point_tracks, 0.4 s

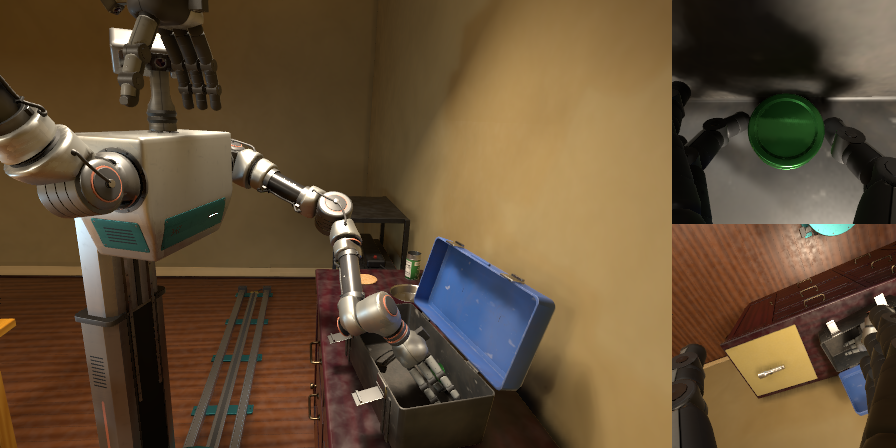R -218 -169 515, -4 96 27, 23 -25 94, 126, tips 0 -75 145, 23 74 147, 0 74 147, -23 74 147. L 241 369 945, 63 73 26, -8 -27 96, 58, tips 0 40 144, 23 -79 145, 0 -35 147, -23 -89 140. Base. Camera 641, 4 -96 -27
0: (162.7, -6.6, 0.483)
1: (129.6, 91.4, 0.447)
2: (200.6, 97.8, 0.584)
3: (0.000, -0.075, 0.145)
4: (0.023, 0.074, 0.147)
5: (0.000, 0.074, 0.147)
6: (-0.023, 0.074, 0.147)
10: (405.6, 343.0, 0.914)
11: (429.3, 365.3, 0.983)
12: (439.6, 386.2, 0.908)
13: (0.000, 0.040, 0.144)
14: (0.023, -0.079, 0.145)
15: (0.000, -0.035, 0.147)
16: (-0.023, -0.089, 0.140)
base: (0.000, 0.000, 0.000)

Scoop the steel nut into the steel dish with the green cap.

0: (163.2, -6.6, 0.484)
1: (130.1, 91.4, 0.447)
2: (200.9, 97.9, 0.584)
10: (407.1, 342.7, 0.916)
11: (431.0, 367.9, 0.977)
12: (438.9, 384.8, 0.917)
13: (0.000, 0.016, 0.139)
14: (0.023, -0.078, 0.145)
15: (0.000, 0.000, 0.135)
